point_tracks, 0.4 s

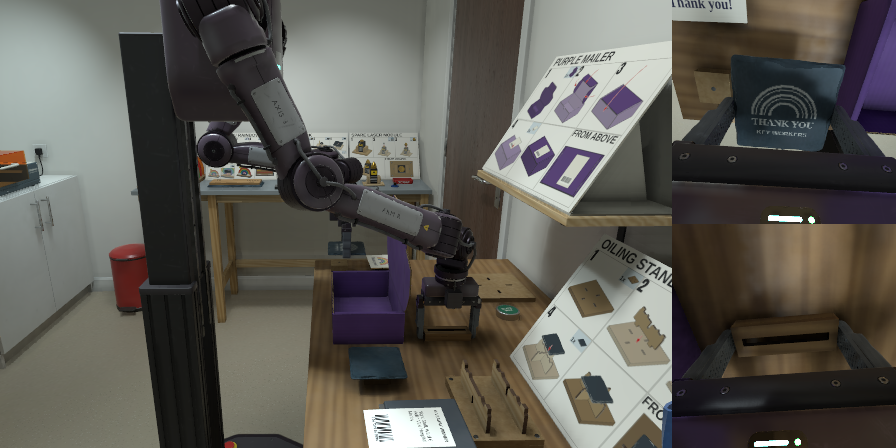R 241 235 997, 0 96 28, 100 0 2, 103. L 27 61 1249, -1 96 29, 2 29 -96, 99. Base. Camera 524, 0 -96 -28
0: (449.1, 279.8, 0.963)
1: (416.9, 330.7, 0.996)
2: (473.0, 330.4, 0.998)
10: (345.4, 202.9, 1.214)
11: (345.7, 253.1, 1.192)
12: (344.0, 238.4, 1.306)
base: (0.000, 0.000, 0.000)

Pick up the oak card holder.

0: (449.3, 279.8, 0.963)
1: (420.2, 330.5, 0.997)
2: (470.2, 330.1, 0.999)
10: (355.3, 209.7, 1.105)
11: (355.9, 264.2, 1.087)
12: (353.3, 248.7, 1.192)
